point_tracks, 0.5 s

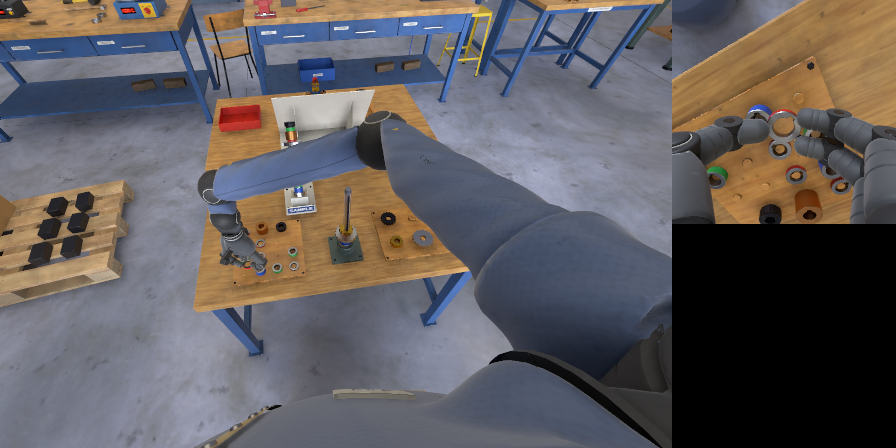R -306 138 994, -1 60 80, -93 -30 20, 25, tips 0 -26 159, 15 21 160, -15 22 160. Base. Head -11 52. Camera 930, 0 -61 -79
0: (237.9, 244.3, 0.897)
1: (252.4, 265.0, 0.989)
2: (241.3, 260.8, 0.998)
3: (0.000, -0.026, 0.159)
4: (0.015, 0.021, 0.160)
5: (-0.015, 0.022, 0.160)
base: (0.000, 0.000, 0.000)
head: (-0.185, 0.913)

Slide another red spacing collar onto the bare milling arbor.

0: (257.7, 218.2, 0.844)
1: (269.7, 241.2, 0.938)
2: (260.8, 240.5, 0.940)
3: (0.000, -0.022, 0.157)
4: (0.015, 0.018, 0.159)
5: (-0.015, 0.018, 0.159)
base: (0.000, 0.000, 0.001)
